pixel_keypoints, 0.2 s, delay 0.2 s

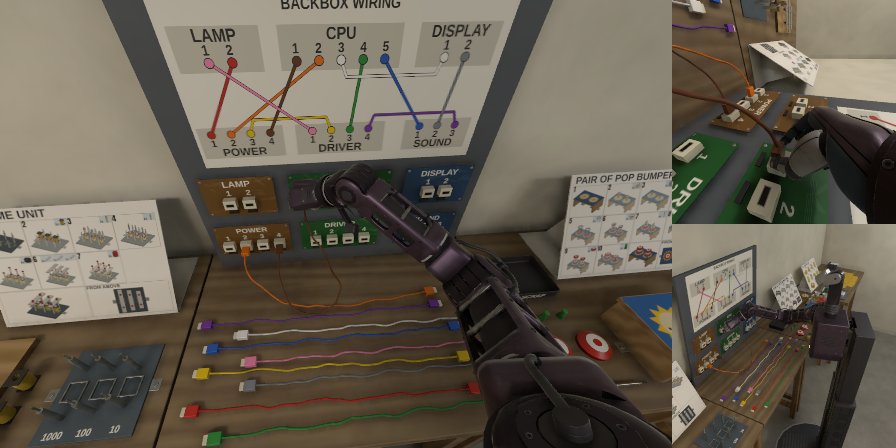R -77 -47 652, -11 1 99, -99 8 -11, 6, tips 12 27 104, 14 52 105, 6 38 52, -8 36 47, -18 36 42. Base. Head -23 43. Camera 1526, 0 -73 -68

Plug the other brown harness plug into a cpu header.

R467452508471467505463467507t502536480i506465478r500500500l500500500 B500500500
